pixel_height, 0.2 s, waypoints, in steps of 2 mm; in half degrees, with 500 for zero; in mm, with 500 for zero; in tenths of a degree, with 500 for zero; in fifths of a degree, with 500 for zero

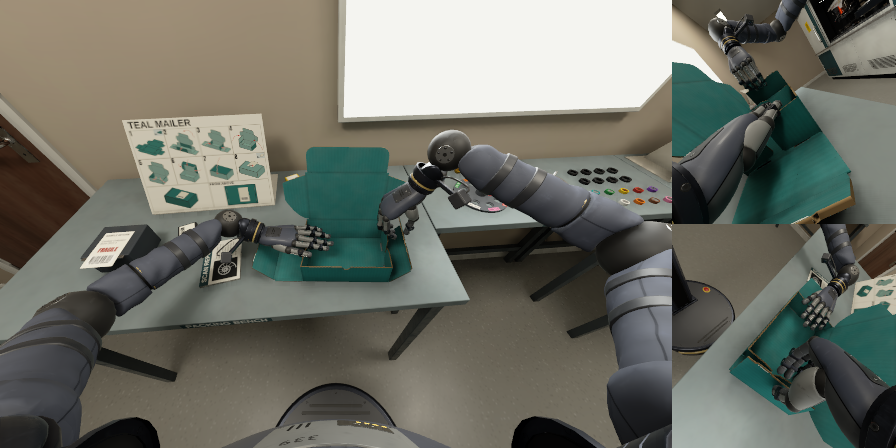R 160 434 364, 25 97 2, -96 25 -8, 18, tips 15 29 124, 20 62 125, 4 62 125, -13 62 122, -29 63 110. L -97 555 364, 49 87 -9, -87 49 2, 26, tips 50 -106 75, 27 -144 97, 4 -150 106, -18 -144 98, -40 -122 85. Base. Head 0 48. Camera 1411, 0 74 67, 100 0 0

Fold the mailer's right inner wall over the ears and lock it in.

R407230492499500509535t500482500i501517500m500517500r501517500l501518500 L302259426499500501501t502502500i500500500m500497496r500500500l500500501 B500500500
